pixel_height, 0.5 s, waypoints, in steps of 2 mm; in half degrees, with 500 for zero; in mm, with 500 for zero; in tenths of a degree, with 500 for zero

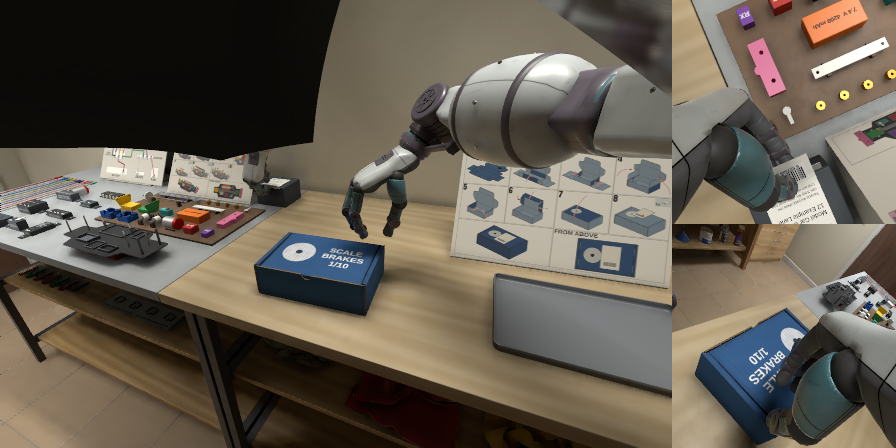R 70 300 594, -2 100 -1, -100 -2 1, 31, tips 21 32 153, 30 83 154, 6 84 154. L -257 336 1037, 8 71 70, 30 -69 66, 7, tips 21 -43 153, 29 -71 155, 6 -71 154. Base. Camera 1279, -2 43 90, 100 4 0

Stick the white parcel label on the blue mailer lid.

R374227490500500500501t500500499i500500500m500500500 L263183471500500500493t500494499i500505499m500505499 B500500500
